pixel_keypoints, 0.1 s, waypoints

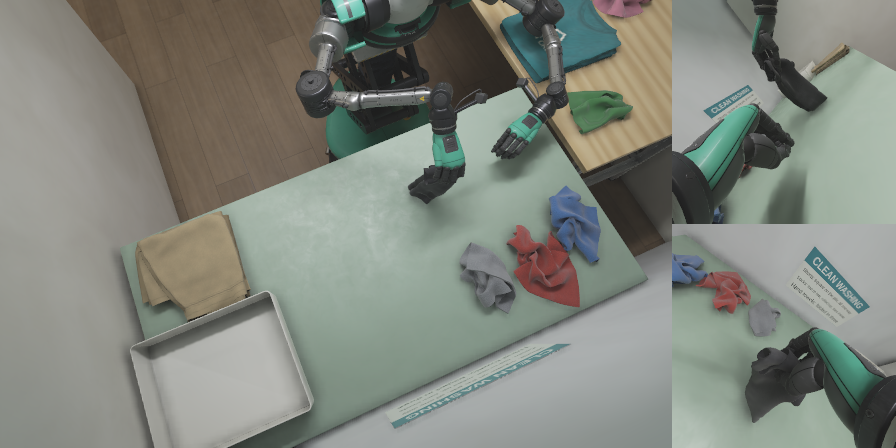R 306 -144 1093, 5 39 92, 28 88 -38, 8, tips 17 40 122, 21 63 126, 4 62 125, -13 59 122, -28 58 109. L 499 -229 1236, -40 61 69, 61 -39 69, 0, tips 12 -43 123, 22 -50 125, 3 -51 125, -12 -50 122, -27 -53 109. Base. Camera 1206, -2 -29 -96

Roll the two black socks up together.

R614374526603406522606415525t503526487i499480492m501490496r501499500l500500500 L687343500660386503657391497t500498500i500501500m499500500r500500500l500500500 B500500500
